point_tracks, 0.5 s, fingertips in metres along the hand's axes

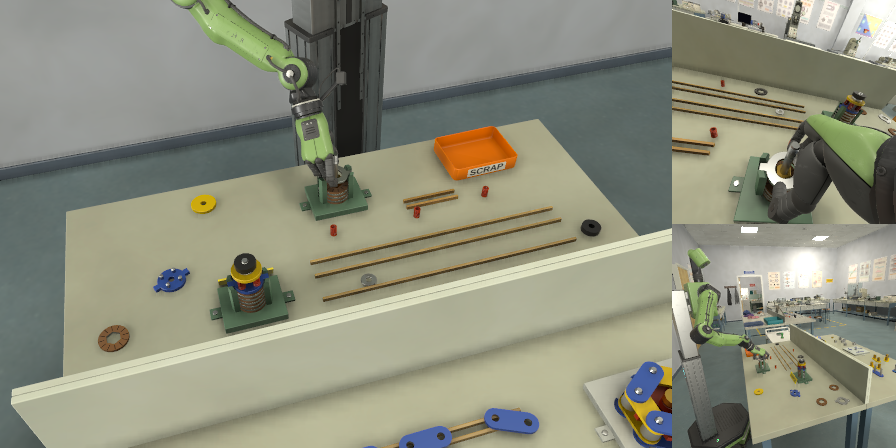R 1 -105 1310, 33 64 69, -1 74 -68, 30, tips 16 16 108, 16 78 108, 6 44 64, -10 42 57. Base. Camera 1749, -1 -69 -72
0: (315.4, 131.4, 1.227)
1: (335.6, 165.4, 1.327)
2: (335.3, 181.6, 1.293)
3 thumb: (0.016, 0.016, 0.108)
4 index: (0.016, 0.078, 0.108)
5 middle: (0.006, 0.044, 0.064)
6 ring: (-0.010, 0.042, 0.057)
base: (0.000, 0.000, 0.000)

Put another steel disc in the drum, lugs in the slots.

0: (315.4, 129.9, 1.223)
1: (335.6, 163.5, 1.325)
2: (335.3, 180.8, 1.289)
3 thumb: (0.015, 0.013, 0.111)
4 index: (0.016, 0.080, 0.112)
